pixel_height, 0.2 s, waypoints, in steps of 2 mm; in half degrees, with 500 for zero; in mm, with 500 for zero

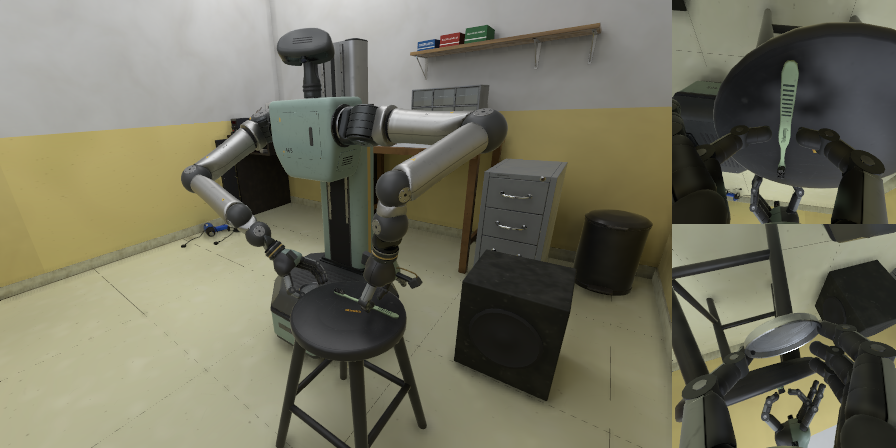R -93 513 824, 68 70 -23, 54 -27 80, 60, tips 0 -42 145, 23 44 147, 0 36 147, -23 36 147. L 77 466 669, -12 97 19, -64 7 -77, 23, tips 0 21 129, 23 -103 129, 0 -20 130, -23 -103 129. Camera 933, -2 35 94, 100 5 0

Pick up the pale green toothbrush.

R312287210500500500497t500503500i500495500m500500500r500500500 L373307225500500500500t500499500i500499500m500500500r500499500
